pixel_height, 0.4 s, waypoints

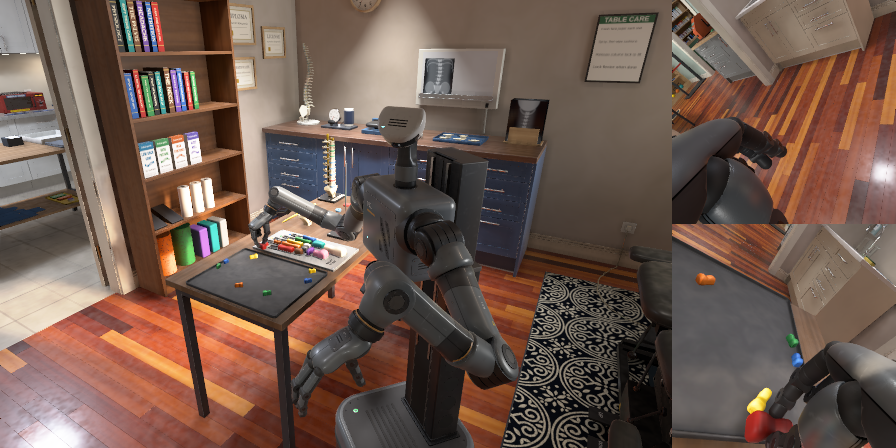R -335 775 1605, -3 100 -4, -84 -5 -55, 2, tips 16 33 123, 25 58 125, 6 45 63, -14 43 56. L -16 574 575, 0 100 0, 95 0 32, 96, tips 17 13 122, 29 -106 123, 6 -107 125, -18 -107 121. Base. Camera 833, 0 39 92, 100 1 0

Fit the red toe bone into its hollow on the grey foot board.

R270239049500478500498t502509497i499491497m500500501r500500500 L329387259 B500500500
